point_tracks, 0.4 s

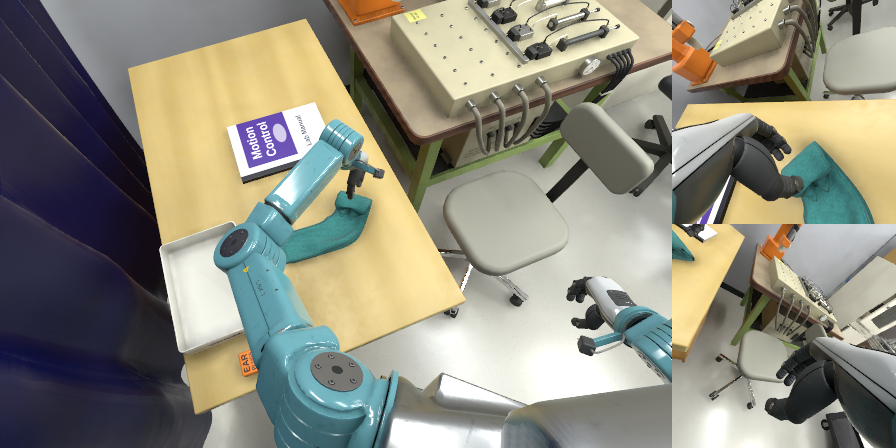R 464 164 717, 4 45 89, 19 -88 44, 31, tips 15 24 124, 21 70 125, 4 70 125. L 45 -90 926, -6 69 72, -32 67 -67, 36, tips 15 -22 124, 21 -72 125, 4 -72 125. Base. Camera 1616, -3 -45 -89
0: (614.8, 289.8, 0.610)
1: (576.6, 321.2, 0.706)
2: (574.2, 295.1, 0.728)
3: (0.015, 0.024, 0.124)
4: (0.021, 0.070, 0.125)
5: (0.004, 0.070, 0.125)
10: (358.2, 146.7, 0.840)
11: (349.8, 194.0, 0.908)
12: (356.1, 180.5, 0.945)
13: (0.015, -0.022, 0.124)
14: (0.021, -0.072, 0.125)
15: (0.004, -0.072, 0.125)
base: (0.000, 0.000, 0.000)

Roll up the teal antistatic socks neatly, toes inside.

0: (614.9, 289.8, 0.610)
1: (576.6, 321.2, 0.706)
2: (574.2, 295.2, 0.728)
3: (0.015, 0.024, 0.125)
4: (0.021, 0.069, 0.126)
10: (362.6, 140.8, 0.863)
11: (351.9, 190.0, 0.914)
12: (357.6, 179.5, 0.958)
13: (0.015, -0.021, 0.124)
14: (0.021, -0.071, 0.125)
